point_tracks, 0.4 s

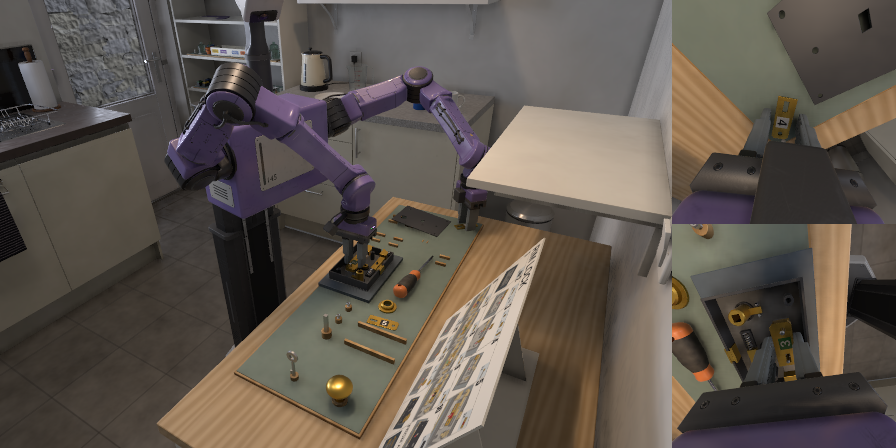R 49 90 1105, 3 86 50, -86 -24 46, 27. L 389 -4 1297, 2 87 50, -23 -48 85, 37. Base. Camera 679, -3 -87 -50
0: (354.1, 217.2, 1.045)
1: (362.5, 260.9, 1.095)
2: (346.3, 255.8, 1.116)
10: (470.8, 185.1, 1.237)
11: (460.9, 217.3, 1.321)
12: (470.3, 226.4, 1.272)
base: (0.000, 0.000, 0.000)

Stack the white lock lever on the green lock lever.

0: (354.1, 217.2, 1.045)
1: (360.8, 260.4, 1.097)
2: (347.9, 256.3, 1.114)
10: (470.9, 185.2, 1.237)
11: (462.8, 219.1, 1.311)
12: (468.4, 224.6, 1.282)
